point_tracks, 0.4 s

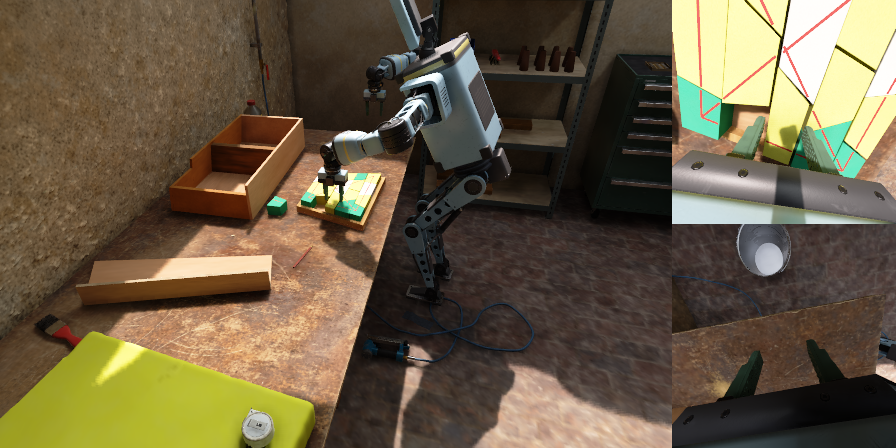R 205 -593 2409, 3 83 56, 98 10 -20, 61. L -9 -107 1827, 3 82 56, 95 15 -27, 52. Base. Camera 1007, -3 -83 -56
0: (373.6, 90.1, 2.342)
1: (365.7, 111.9, 2.418)
2: (380.8, 112.7, 2.401)
10: (331.7, 170.3, 1.759)
11: (341.2, 197.8, 1.817)
12: (324.5, 195.5, 1.836)
base: (0.000, 0.000, 0.000)

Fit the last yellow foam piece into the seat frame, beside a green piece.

0: (373.6, 90.0, 2.342)
1: (365.7, 111.9, 2.417)
2: (380.7, 112.6, 2.401)
10: (331.9, 169.8, 1.757)
11: (341.7, 197.3, 1.815)
12: (324.3, 194.9, 1.835)
